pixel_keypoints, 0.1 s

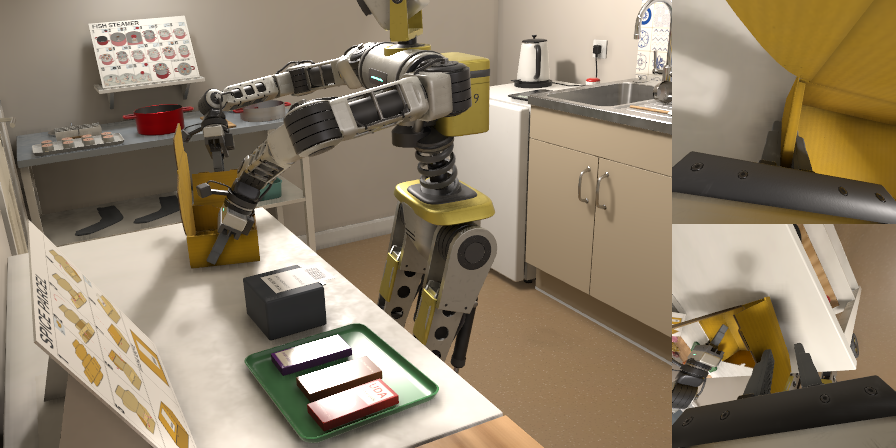R -296 -117 1757, 14 96 -23, -3 24 97, 30. L -267 70 1492, -46 86 22, -16 -33 93, 9. Base. Camera 1434, -6 -94 -34

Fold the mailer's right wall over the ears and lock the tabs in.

R378359466383428475384432482 L402478502377546499377551504 B500500500
